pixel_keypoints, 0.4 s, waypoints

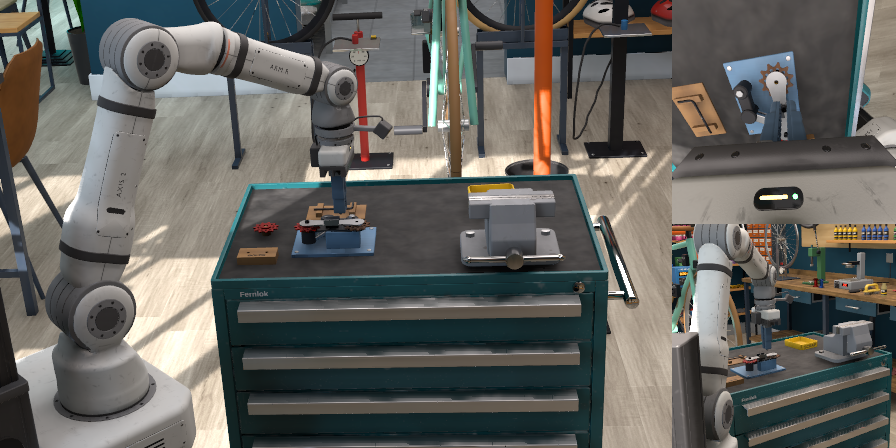R 8 -35 2006, 7 92 39, -14 40 -91, 7. Base. Camera 856, -6 -92 -40

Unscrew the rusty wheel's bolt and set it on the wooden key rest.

R431394496437486494435492498 B500500500
